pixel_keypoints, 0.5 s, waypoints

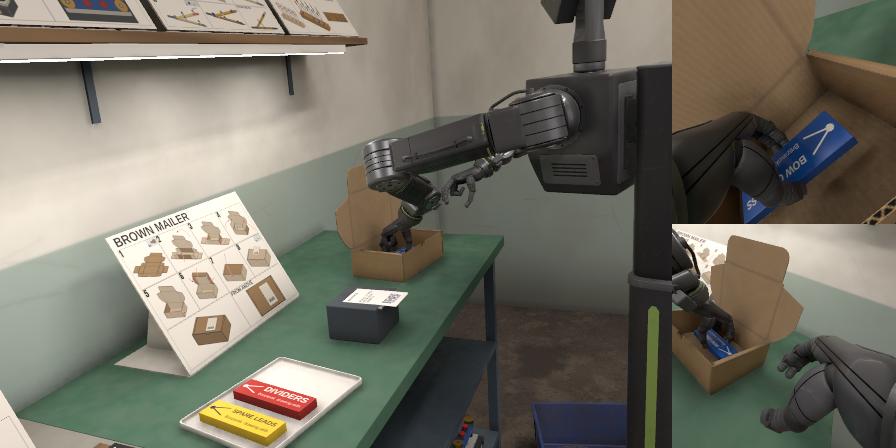R 352 -64 1758, -23 96 -13, -95 -20 23, 45, tips 12 10 104, 20 68 105, 5 69 105, -8 34 56, -18 33 50. L 169 83 1640, 9 97 24, 78 8 -62, 39, tips 13 -13 104, 20 -65 105, 5 -65 105, -9 -36 47, -18 -35 43. Base. Camera 517, -9 -97 -24

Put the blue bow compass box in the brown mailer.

R627407500t500500500i500500500m500500499r500500500l500500500 L558488502572554501551551504t500502500i500498500m500498500r500500500l500500500 B500500500
